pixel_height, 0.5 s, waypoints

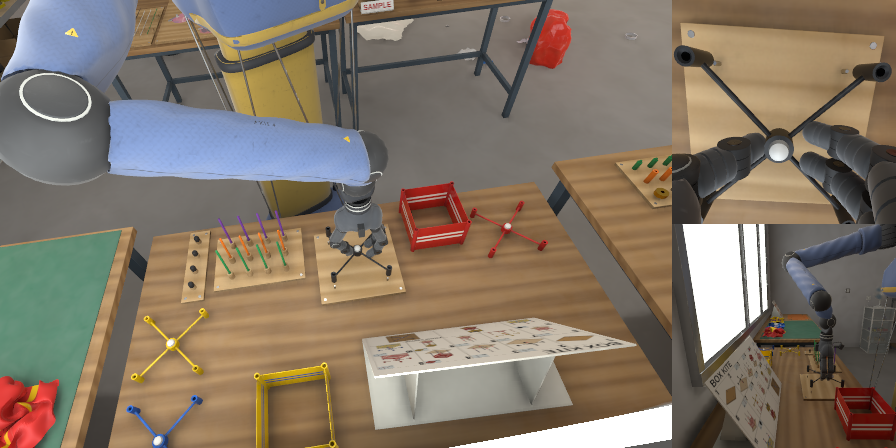R 8 792 508, 0 100 0, 99 0 13, 30, tips 0 -27 176, 15 26 178, -15 26 178. Base. Camera 869, -5 80 60, 100 7 0

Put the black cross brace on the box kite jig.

R358249070499500499485t500510497i500491498m500491498 B500500500
